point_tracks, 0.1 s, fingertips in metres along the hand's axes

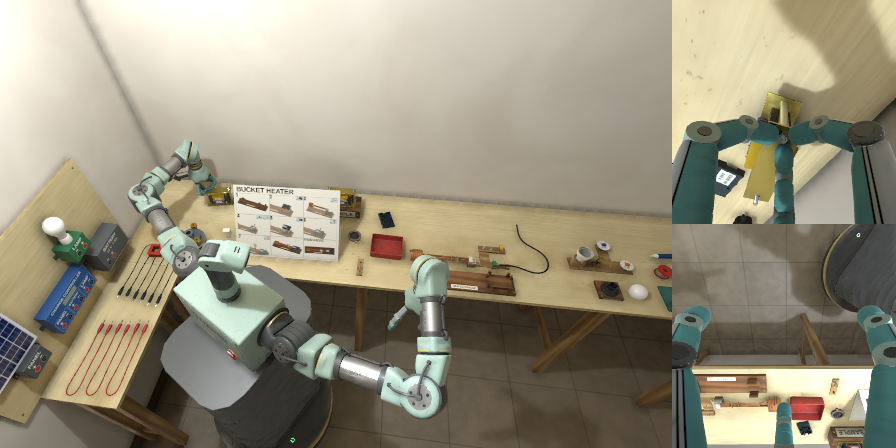R 237 273 1122, 2 64 77, -79 -46 40, 142, tips 0 -82 147, 71 41 147, -71 41 147. L -592 -151 1726, 2 63 77, -81 -45 39, 12, tips 0 14 132, 12 -7 132, -12 -7 132. Base. Camera 1300, -2 -64 -77
0: (421.4, 295.3, 1.030)
1: (439.8, 331.0, 1.090)
2: (391.7, 300.3, 1.155)
3 thumb: (0.000, -0.082, 0.147)
4 index: (0.071, 0.041, 0.147)
5 middle: (-0.071, 0.041, 0.147)
10: (196.8, 170.4, 1.634)
11: (202.5, 188.4, 1.733)
12: (207.2, 191.3, 1.720)
13 thumb: (0.000, 0.014, 0.132)
14 index: (0.012, -0.007, 0.132)
15 middle: (-0.012, -0.007, 0.132)
base: (0.000, 0.000, 0.000)

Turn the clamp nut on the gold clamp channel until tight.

0: (421.4, 295.3, 1.030)
1: (439.7, 331.0, 1.090)
2: (391.6, 300.3, 1.154)
10: (196.7, 170.4, 1.634)
11: (201.3, 190.2, 1.726)
12: (208.3, 189.8, 1.727)
13 thumb: (0.000, 0.013, 0.132)
15 middle: (-0.011, -0.007, 0.132)
